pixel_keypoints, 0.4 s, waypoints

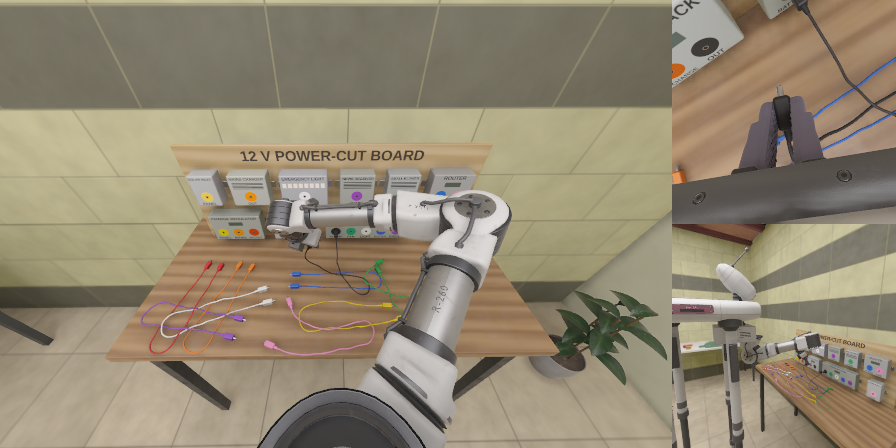R -81 60 706, 17 33 93, 94 22 -25, 13. Base. Camera 1443, 0 -76 -65

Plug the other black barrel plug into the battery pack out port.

R456513621460527600465527612
